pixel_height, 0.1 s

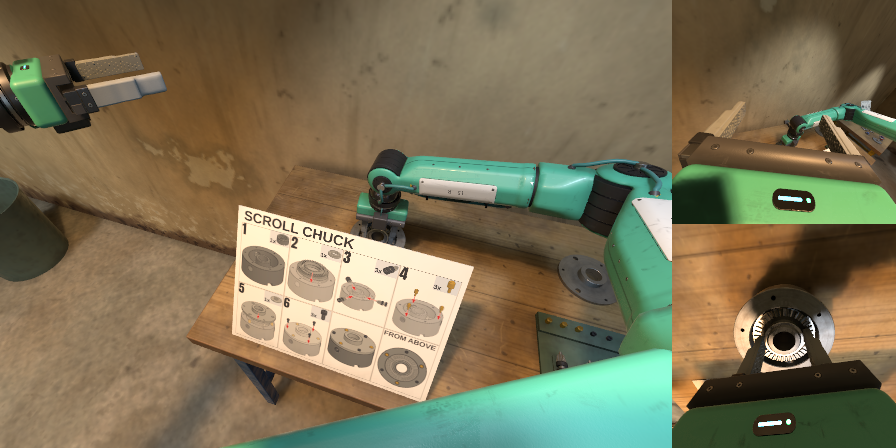R 105 625 487, 0 100 0, 97 0 -23, 56. L -247 182 405, 80 7 60, 60 -14 -79, 110. Base. Camera 690, 0 77 64, 100 0 0

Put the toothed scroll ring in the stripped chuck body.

R377236061500500500490 L140071508500500500500 B500500500
